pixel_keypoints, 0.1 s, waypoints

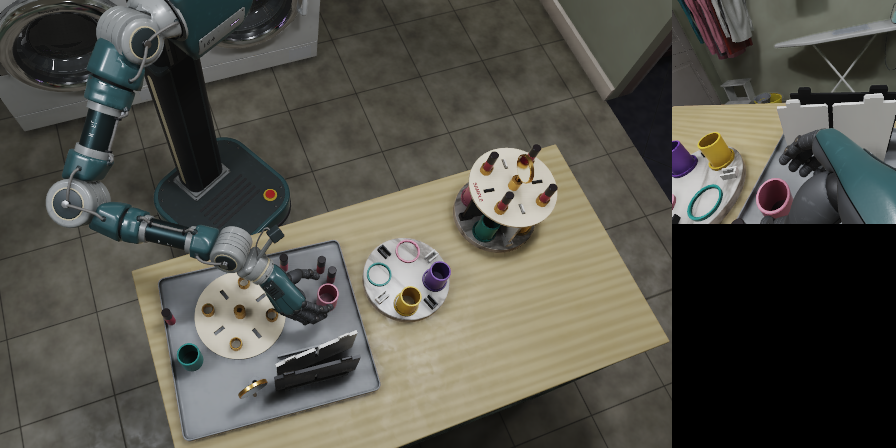R -33 146 1321, 66 7 75, 34 86 -37, 60, tips 14 9 125, 21 84 125, 4 84 126, -13 84 122, -28 86 109. Base. Camera 2175, 7 -41 -91

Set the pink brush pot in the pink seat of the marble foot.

R443601501478573502490628500t500499500i500500500m500500500r500500500l500500500 B500500500
